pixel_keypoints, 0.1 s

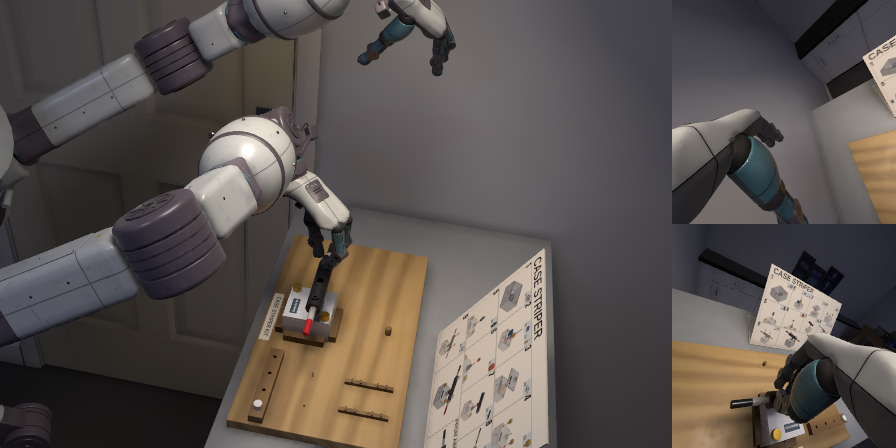R -20 56 1509, -3 79 62, 73 44 -52, 9, tips 21 42 153, 34 71 155, 9 71 155. L 123 -301 1470, -27 52 81, -95 -4 -30, 119, tips 21 14 152, 30 -130 154, 6 -130 154. Base. Camera 1157, 6 -78 -63

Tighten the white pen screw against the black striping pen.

R489469498480540497497545502t500498500i500502500m500504500 L588185500t500500500 B500500500
